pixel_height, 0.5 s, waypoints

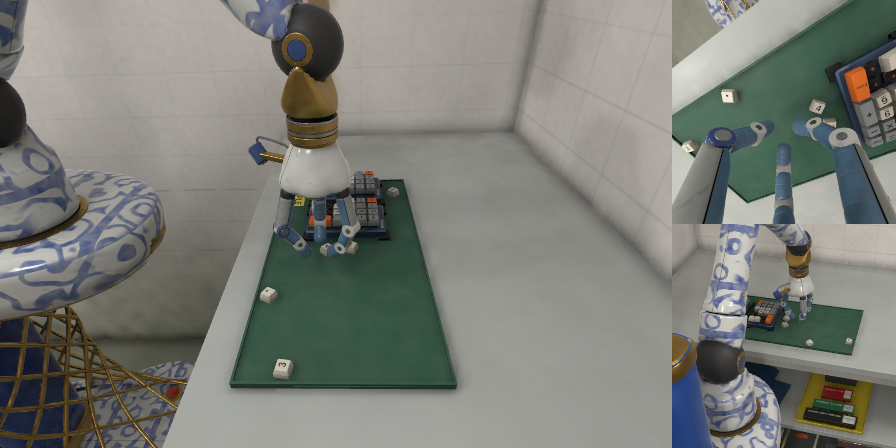R -33 312 439, -1 100 0, 87 1 49, 26, tips 0 -21 147, 18 10 147, -18 10 147. Base. Camera 372, -2 54 84, 100 3 0

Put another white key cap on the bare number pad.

R281333053499519500501t500500500i499500500m500500500
